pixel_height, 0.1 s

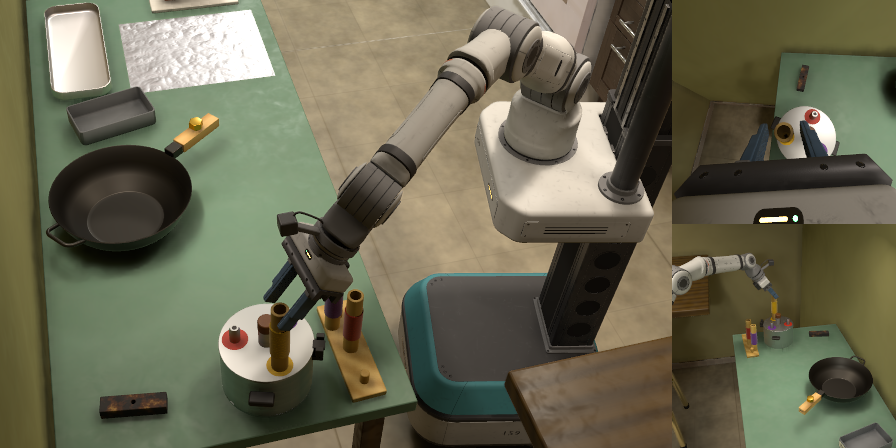R -33 1003 781, -52 82 -23, -42 -1 91, 44. Camera 1250, 3 72 69, 100 -5 0

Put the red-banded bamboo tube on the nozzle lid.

R282294272
